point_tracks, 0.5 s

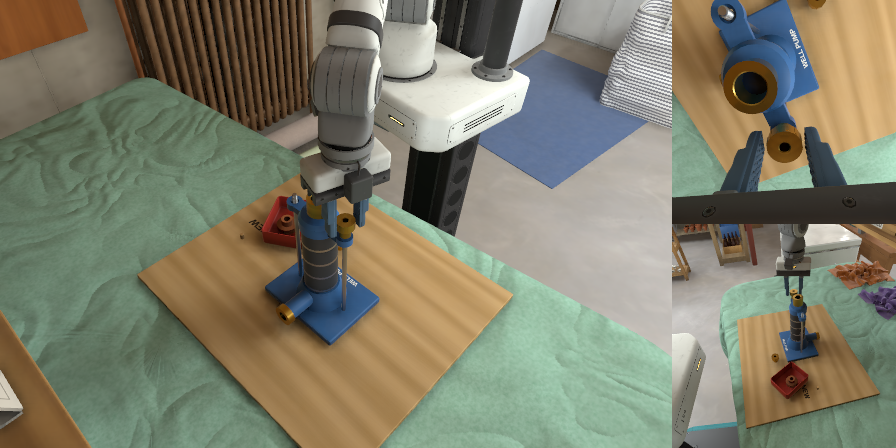R 13 -3 714, 1 70 71, 89 -33 32, 35. Camera 1538, 0 -70 -71
0: (344.8, 154.5, 0.628)
1: (327.0, 227.4, 0.705)
2: (360.8, 214.9, 0.722)

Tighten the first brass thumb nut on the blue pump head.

0: (345.7, 154.2, 0.628)
1: (343.4, 234.6, 0.694)
2: (345.2, 207.5, 0.733)
